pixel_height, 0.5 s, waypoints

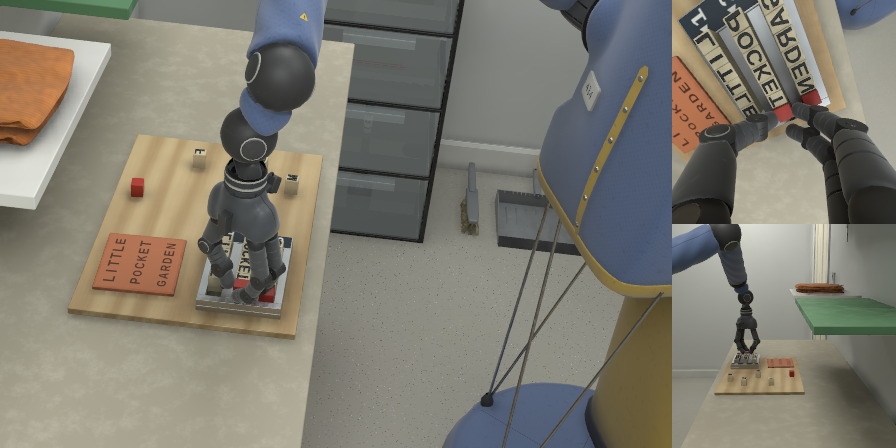R -51 1085 1262, -3 100 1, 82 3 -56, 12, tips 0 -19 176, 15 19 178, -15 13 176. Base. Camera 1148, 5 61 79, 100 -9 0

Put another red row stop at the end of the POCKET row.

R237282062500500500507t500497500i500504500m500504500 B500500500
